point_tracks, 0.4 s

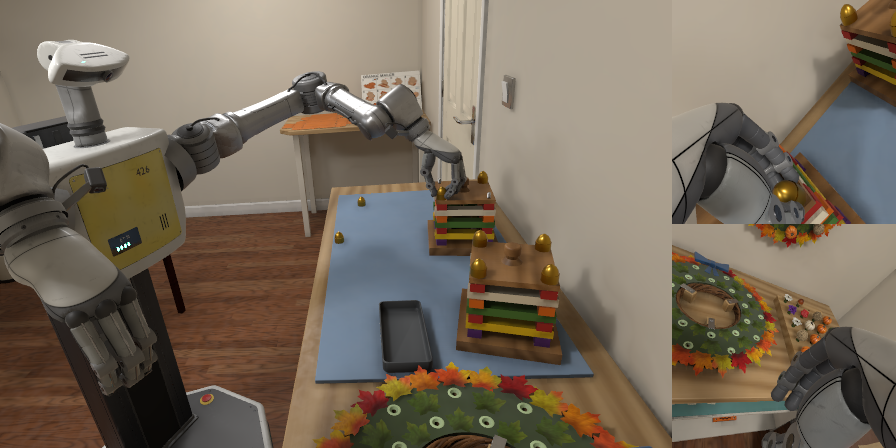R -223 141 452, 8 91 41, 79 20 -59, 30, tips 15 28 134, 25 73 135, 7 74 135, -11 74 132. L 257 -78 1047, 8 91 42, -92 -9 38, 17, tips 16 -33 134, 24 -65 135, 7 -68 136, -11 -60 132. Base. Camera 558, -8 -91 -42
0: (85.3, 257.6, 0.402)
1: (110.9, 348.9, 0.467)
2: (134.4, 366.9, 0.437)
3: (0.015, 0.028, 0.134)
4: (0.025, 0.073, 0.135)
5: (0.007, 0.074, 0.135)
6: (-0.011, 0.074, 0.132)
10: (442.0, 142.0, 0.997)
11: (433.2, 190.2, 1.054)
12: (448.7, 191.2, 1.040)
13: (0.016, -0.033, 0.134)
14: (0.024, -0.065, 0.135)
15: (0.007, -0.068, 0.136)
16: (-0.011, -0.060, 0.132)
base: (0.000, 0.000, 0.000)

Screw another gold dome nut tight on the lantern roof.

0: (85.4, 257.7, 0.402)
1: (110.7, 349.0, 0.467)
2: (134.5, 367.1, 0.437)
10: (441.8, 142.1, 0.997)
11: (437.6, 189.7, 1.055)
12: (444.5, 191.7, 1.039)
13: (0.019, -0.066, 0.120)
14: (0.022, -0.047, 0.127)
15: (0.006, -0.055, 0.130)
